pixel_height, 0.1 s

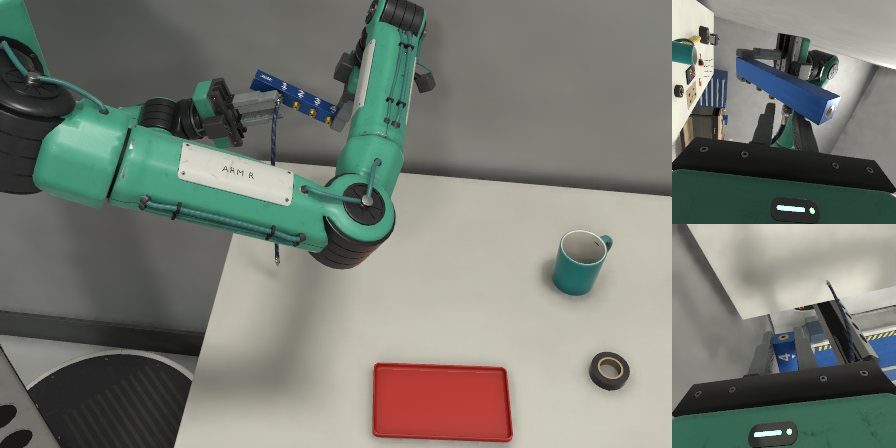R -5 945 1027, -42 91 -3, -12 -8 -99, 25. L -112 903 1013, 95 -28 -9, -28 -96 11, 23. Camera 1214, -1 77 64, 100 1 0

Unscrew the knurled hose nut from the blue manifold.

R339116270500500501475 L273104311504503537500
